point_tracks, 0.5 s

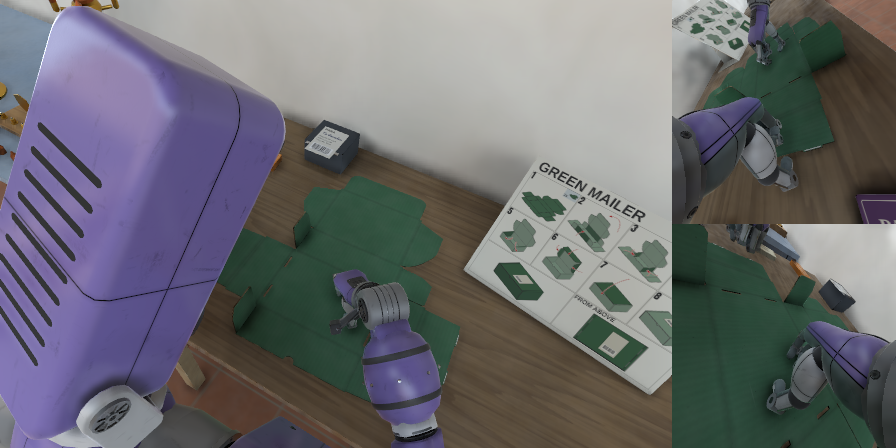R 18 180 878, -6 62 78, -32 -76 57, 25, tips 20 19 106, 16 75 108, 6 44 74, -10 40 66. L -273 51 939, -13 62 78, -97 -24 3, 5, tips 16 -19 106, 20 -35 72, 6 -44 74, -10 -40 66. Base. Camera 788, 6 -63 -77
0: (348.3, 277.6, 0.784)
1: (346.9, 315.0, 0.866)
2: (340.0, 297.0, 0.891)
3: (0.020, 0.019, 0.106)
4: (0.016, 0.075, 0.108)
5: (0.006, 0.044, 0.074)
6: (-0.010, 0.040, 0.066)
10: (211.7, 211.8, 0.846)
11: (212.0, 243.6, 0.939)
12: (222.3, 246.1, 0.939)
13: (0.016, -0.019, 0.106)
14: (0.020, -0.035, 0.072)
15: (0.006, -0.044, 0.074)
16: (-0.010, -0.040, 0.066)
base: (0.000, 0.000, 0.000)

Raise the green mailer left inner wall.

0: (347.4, 279.9, 0.793)
1: (346.8, 318.4, 0.871)
2: (339.5, 299.5, 0.899)
3: (0.018, 0.019, 0.107)
4: (0.014, 0.081, 0.112)
5: (0.006, 0.044, 0.075)
10: (217.4, 220.4, 0.864)
11: (217.1, 250.8, 0.957)
12: (227.4, 253.3, 0.956)
13: (0.016, -0.019, 0.107)
